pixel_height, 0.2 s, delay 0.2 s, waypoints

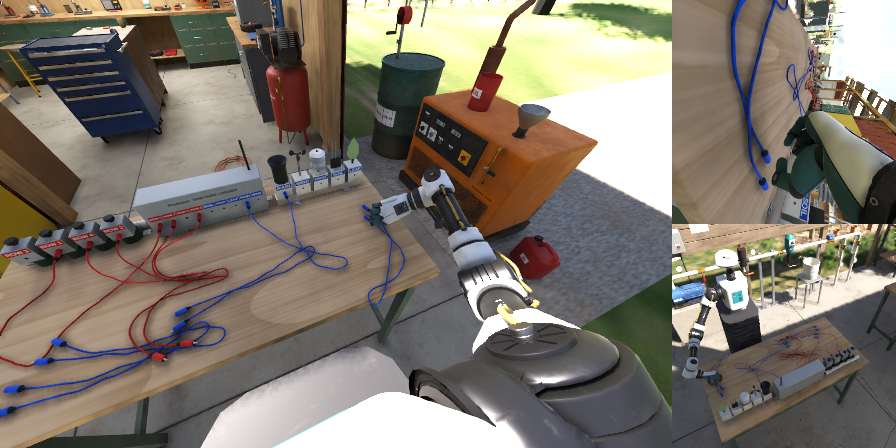R 138 593 555, -49 67 56, -75 0 -66, 10, tips 17 29 107, 18 65 108, 7 43 74, -10 41 66, -22 39 59. Base. Head -22 48. Camera 635, 0 75 66, 100 0 0

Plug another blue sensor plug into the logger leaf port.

R371216030500500500501t500500500i500500500m500501499r500500500l500500500 B500500500
